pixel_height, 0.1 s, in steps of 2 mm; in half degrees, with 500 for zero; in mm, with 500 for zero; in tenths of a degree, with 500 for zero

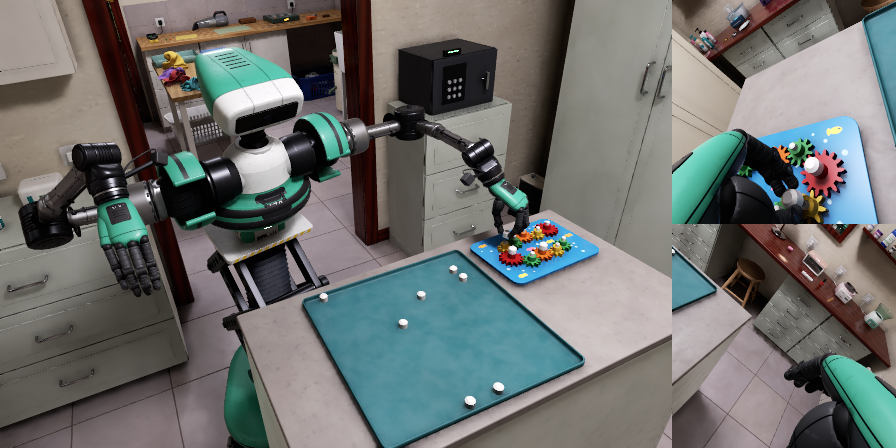R -393 517 722, -1 100 0, 50 0 -87, 96, tips 15 -12 123, 21 106 124, 4 106 125, -13 107 122, -28 104 102. L 401 716 1075, 0 100 0, -79 1 61, 13, tips 15 -30 124, 24 -58 125, 6 -59 125, -10 -42 57, -22 -41 52. Base. Camera 1665, -4 52 85, 100 7 0

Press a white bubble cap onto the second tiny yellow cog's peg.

R145268574 L506231472500500500487t500493499i499504499m500503499r500500500l500500500 B500500500
